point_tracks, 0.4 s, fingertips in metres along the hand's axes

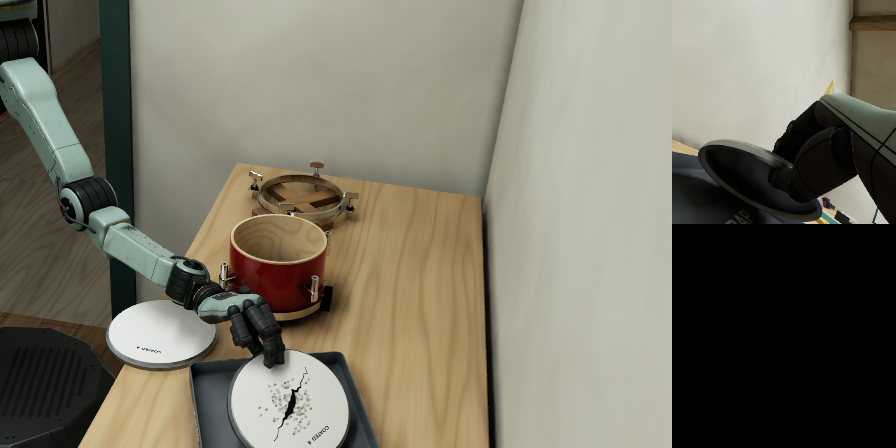R -113 233 1492, 47 82 -33, 39 -52 -76, 2, tips 21 42 148, 30 63 149, 10 63 147, -14 52 67. Base. Camera 1848, 9 -87 -49
0: (239.6, 299.2, 1.531)
1: (267.6, 360.9, 1.500)
2: (271.8, 355.8, 1.483)
3 thumb: (0.021, 0.042, 0.148)
4 index: (0.030, 0.063, 0.149)
5 middle: (0.010, 0.063, 0.147)
6 ring: (-0.014, 0.052, 0.067)
base: (0.000, 0.000, 0.000)

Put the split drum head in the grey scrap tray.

0: (240.4, 304.2, 1.533)
1: (266.2, 367.6, 1.510)
2: (271.2, 363.1, 1.491)
3 thumb: (0.021, 0.040, 0.148)
4 index: (0.030, 0.065, 0.149)
5 middle: (0.011, 0.064, 0.147)
